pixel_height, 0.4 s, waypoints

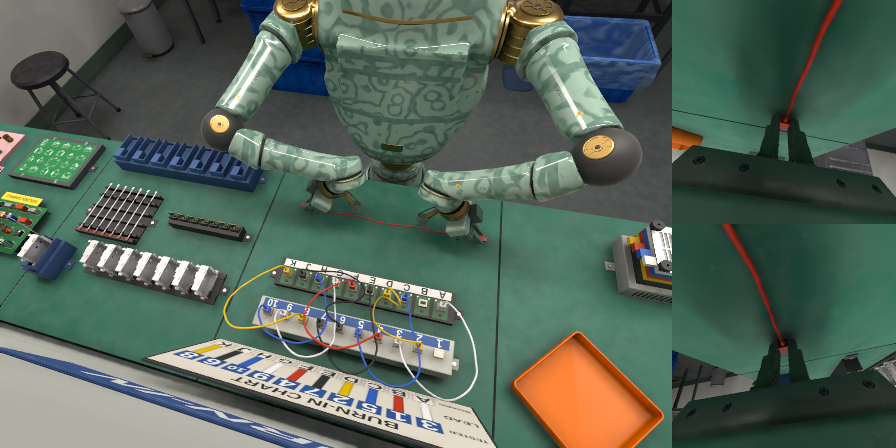R -147 800 545, -55 82 16, -28 -1 -96, 12. L 289 799 423, 56 81 -16, 27 0 96, 13. Base. Camera 818, -8 86 51, 100 9 0

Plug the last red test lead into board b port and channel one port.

R313196086467527480488 L474226084480472534487
